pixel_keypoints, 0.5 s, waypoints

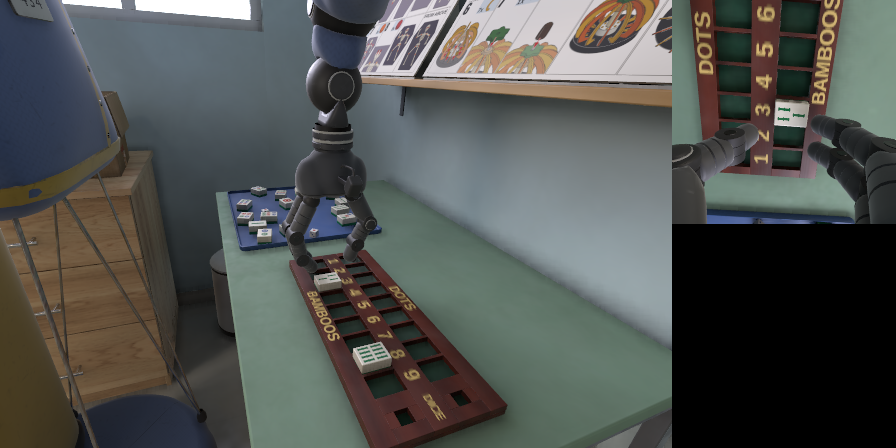R -11 50 572, -3 91 41, -94 12 -33, 51, tips 0 -37 177, 15 36 178, -15 36 178. Camera 1141, 3 -92 -40

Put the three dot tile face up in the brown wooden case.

R509395781522473759491480759t500500500i500500500m500500500
